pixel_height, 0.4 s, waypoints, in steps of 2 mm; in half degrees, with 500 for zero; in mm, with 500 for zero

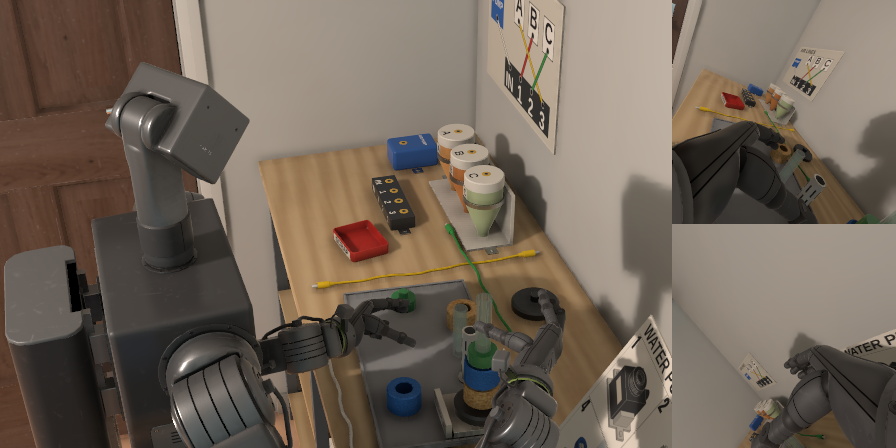R 196 850 1133, -39 -1 92, 91 -15 39, 81, tips 13 -10 103, 18 89 104, 3 90 105, -11 90 102, -24 88 86. L 64 1047 1376, 95 31 6, 6 0 -100, 81, tips 13 11 103, 20 -89 104, 5 -89 105, -9 -34 56, -18 -33 50. Camera 2014, -3 52 85, 100 5 0

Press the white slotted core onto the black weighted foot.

R512311582500500500500 L423328474499500512484t500488501i500515501m500513500l500500500
